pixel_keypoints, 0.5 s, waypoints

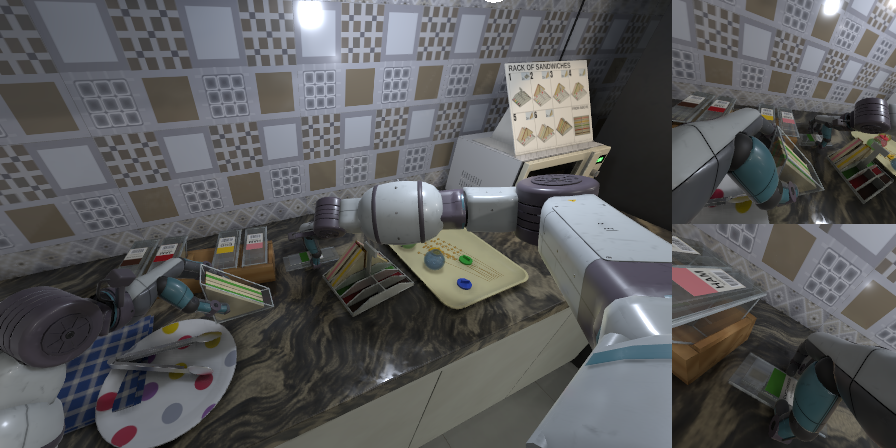R -80 108 875, -3 82 57, -33 -54 77, 26, tips 24 26 134, 25 90 135, 9 55 80. L -239 144 558, 68 42 60, 37 51 -78, 51, tips 21 -22 153, 30 -94 155, 6 -95 154. Base. Head -34 35. Camera 595, 0 -82 -57

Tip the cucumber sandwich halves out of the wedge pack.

R474505503477558498473543506t500497500i499503501m500500500 L322576502384617512383588492t503461489i499526494m500514496 B500500500
